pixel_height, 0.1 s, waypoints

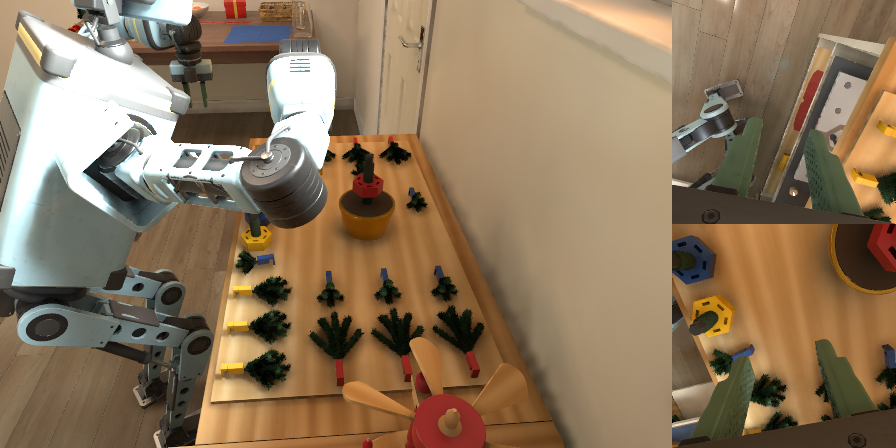R -64 461 826, 0 100 4, 100 0 4, 48. L -414 526 1286, -1 100 0, 99 1 16, 34. Base. Camera 700, 0 61 79, 100 0 0

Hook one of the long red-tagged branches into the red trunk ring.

R321173228502544500485 L197102175501501500500 B500500500
